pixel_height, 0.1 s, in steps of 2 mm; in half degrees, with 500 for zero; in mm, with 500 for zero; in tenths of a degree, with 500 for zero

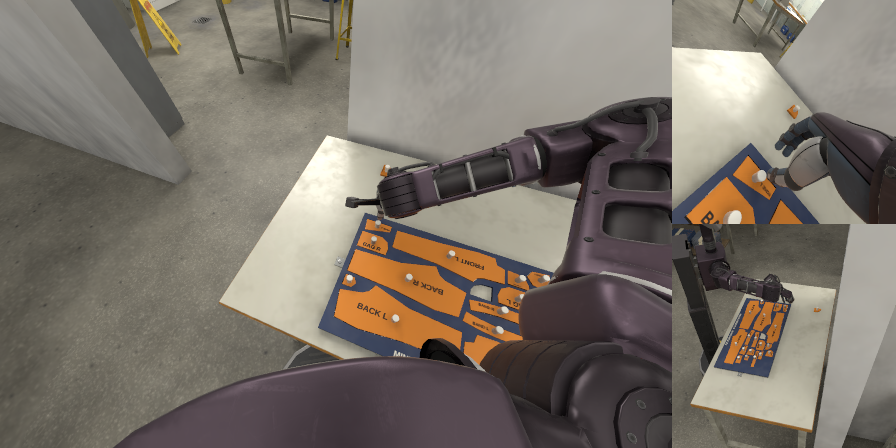R 108 473 338, 0 100 0, 18 0 98, 24, tips 13 21 105, 20 58 106, 5 57 105, -8 34 54, -18 33 48. Base. Camera 1340, 0 85 53, 100 0 0

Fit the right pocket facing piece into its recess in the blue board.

R383193435500500500499t500500500i500500500m500500500r500500501l500500501 B500500500
